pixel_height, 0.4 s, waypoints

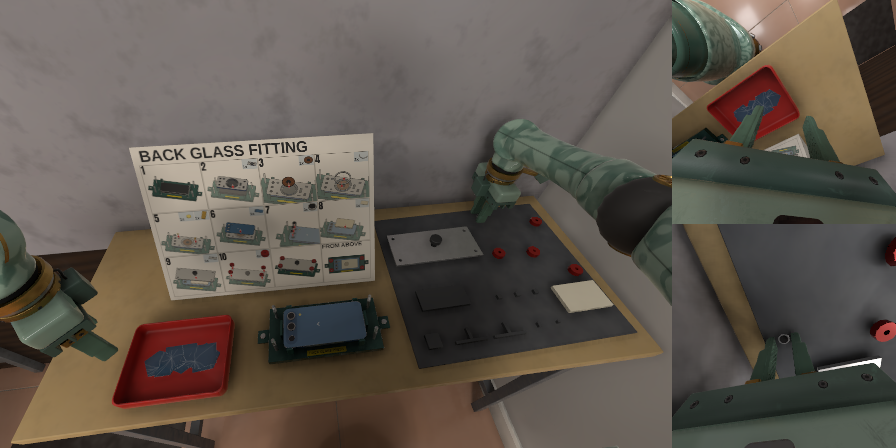R 362 530 501, -1 100 0, 11 1 -99, 21. L -347 418 152, 0 100 -1, -79 1 62, 56. Base. Head -7 49. Camera 546, 0 75 66, 100 0 0

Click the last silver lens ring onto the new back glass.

R478214014500500500495 L094335128 B500500500
